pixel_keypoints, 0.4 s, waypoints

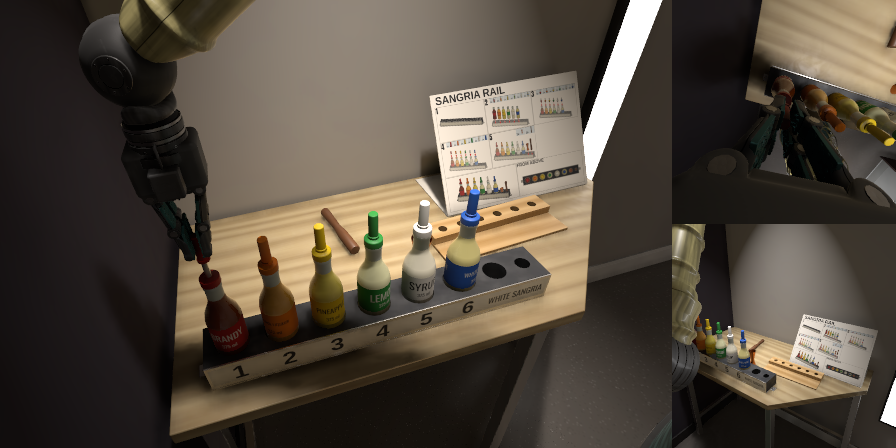R -191 19 537, 6 78 62, 96 -22 18, 10. Camera 623, -6 -79 -61

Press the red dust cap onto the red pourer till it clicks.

R340439541359548537374543534
